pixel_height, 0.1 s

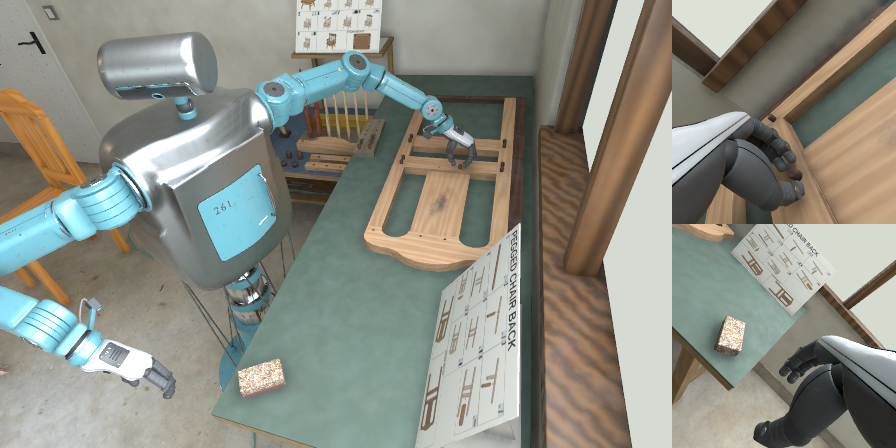R -456 729 419, 0 100 0, 97 0 -25, 64, tips 15 7 124, 21 86 125, 5 86 125. L 320 842 1232, 0 100 0, -97 0 26, 22, tips 15 -27 124, 24 -64 125, 6 -64 125. Base. Camera 896, -8 65 75, 99 13 0

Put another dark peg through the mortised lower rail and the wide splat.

R150384167500500500501t499500500i500500500m500501500 L453153079500499500498t500498501i499500500m500499500 B500500500
